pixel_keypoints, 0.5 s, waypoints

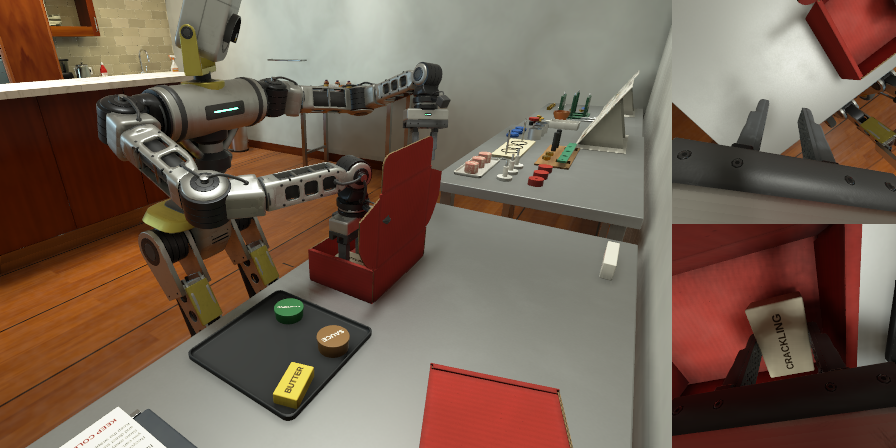R 37 84 906, 1 91 42, -58 35 -73, 51. L 238 -186 1095, -1 99 16, -100 0 -8, 35. Base. Camera 1301, -1 -91 -42

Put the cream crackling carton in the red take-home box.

R515498512525558515505581508 L588329500 B500500500
